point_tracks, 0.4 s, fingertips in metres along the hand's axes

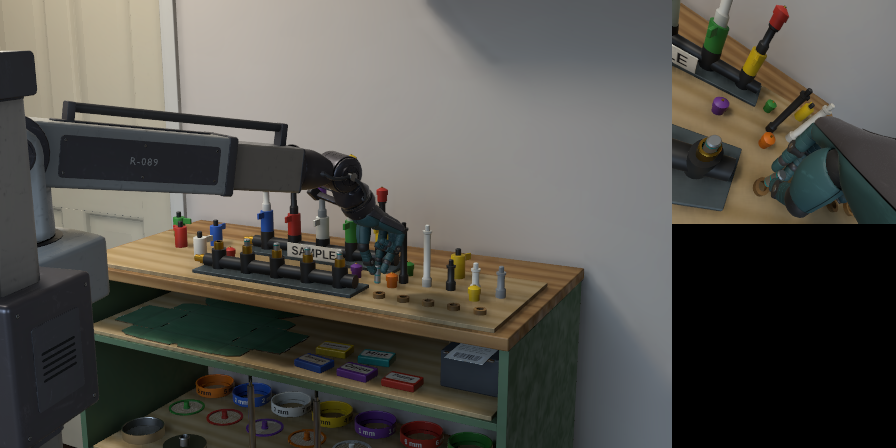R 80 82 1722, 1 97 22, 76 -16 64, 5, tips 15 37 122, 23 57 122, 6 56 123, -8 28 65, -17 31 57. Base. Camera 1384, -1 -97 -23
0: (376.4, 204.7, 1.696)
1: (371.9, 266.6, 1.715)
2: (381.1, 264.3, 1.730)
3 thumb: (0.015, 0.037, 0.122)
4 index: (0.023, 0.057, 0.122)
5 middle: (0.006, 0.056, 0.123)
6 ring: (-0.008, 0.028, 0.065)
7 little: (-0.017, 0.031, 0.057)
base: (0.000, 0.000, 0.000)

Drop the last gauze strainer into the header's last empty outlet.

0: (350.2, 169.9, 1.709)
1: (347.7, 231.7, 1.729)
2: (354.2, 229.8, 1.743)
3 thumb: (0.015, 0.047, 0.118)
4 index: (0.023, 0.053, 0.121)
5 middle: (0.006, 0.050, 0.121)
6 ring: (-0.008, 0.029, 0.063)
7 little: (-0.016, 0.030, 0.058)
